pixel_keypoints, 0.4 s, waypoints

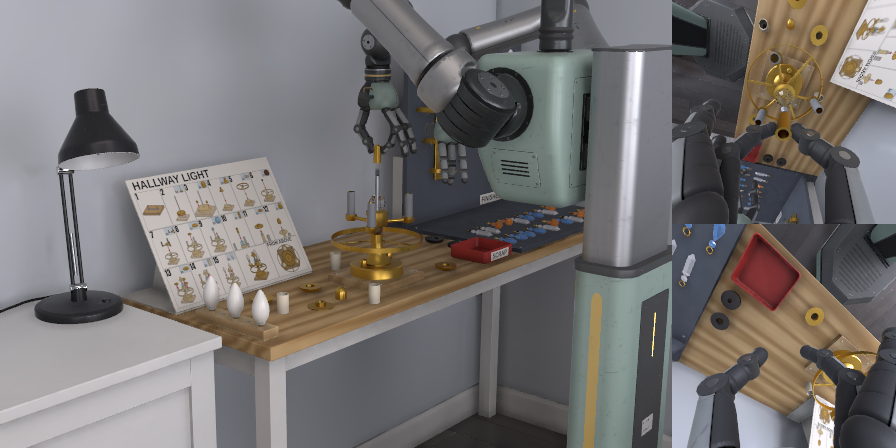R 277 -117 2355, 1 97 23, 3 23 -97, 37, tips 0 -28 145, 23 103 129, 0 27 146, -23 102 129. L 94 -175 2164, 1 97 23, -88 -10 46, 12, tips 0 15 144, 23 -77 145, 0 -14 146, -23 -78 145. Base. Camera 630, 0 -97 -23

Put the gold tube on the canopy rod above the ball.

R612355500609424498612431502t500500500i500500500m500499500r500500500 L539316502536395500544395502t500491497i500500500m500513495r500500500 B500500500
